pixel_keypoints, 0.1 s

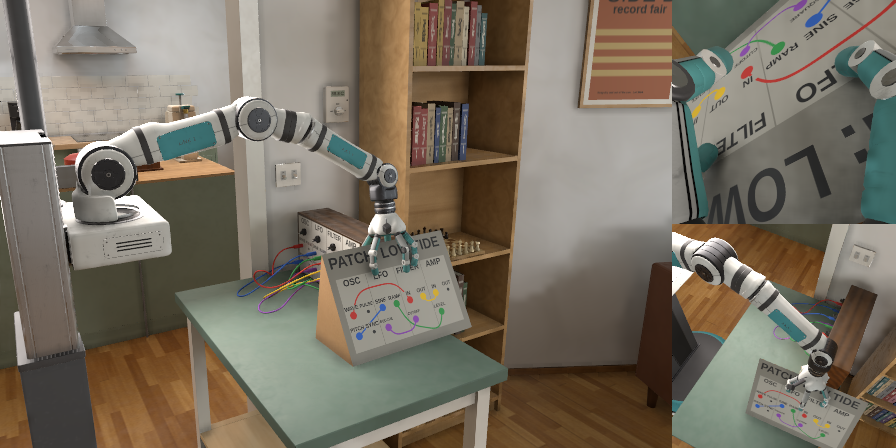R 154 116 1591, 10 99 12, -52 -4 85, 124, tips 0 -71 147, 67 -21 147, 41 57 147, -41 57 147, -66 -22 147. Base. Camera 735, -1 -96 -27

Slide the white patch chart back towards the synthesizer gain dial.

R549497500568563503539555498t500508500i494501500m496495500r503496500l506502500 B500500500
